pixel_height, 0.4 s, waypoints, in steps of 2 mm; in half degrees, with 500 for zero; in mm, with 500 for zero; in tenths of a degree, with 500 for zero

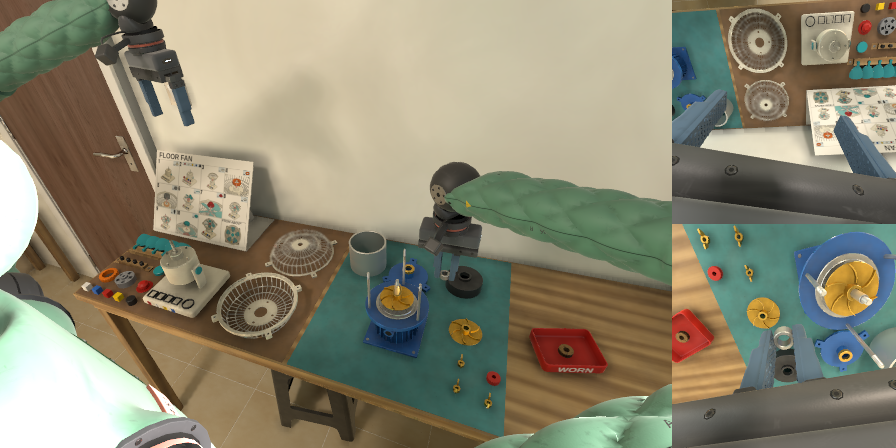R 184 556 561, 0 100 0, -93 0 38, 19. L -358 236 739, 0 100 0, -78 0 63, 110. Base. Camera 1571, -5 59 81, 100 8 0

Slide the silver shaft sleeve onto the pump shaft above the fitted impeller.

R403263506500500500490 L170113667500500500500
